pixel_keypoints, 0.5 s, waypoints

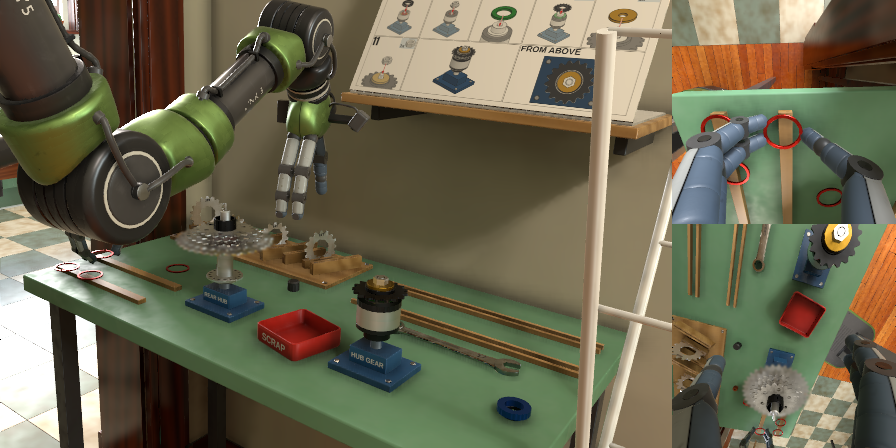R -42 -41 964, -5 96 28, -27 26 -93, 126, tips 0 -75 146, 12 74 147, -12 74 147. L -433 49 1249, -5 96 28, 68 -17 71, 36, tips 0 27 145, 12 -26 146, -12 -26 147. Base. Camera 435, 5 -96 -28

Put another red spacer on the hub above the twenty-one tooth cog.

R473331500i500500500m500500500 L320368392336473389311476407t500493498i500505499m500505499 B500500500
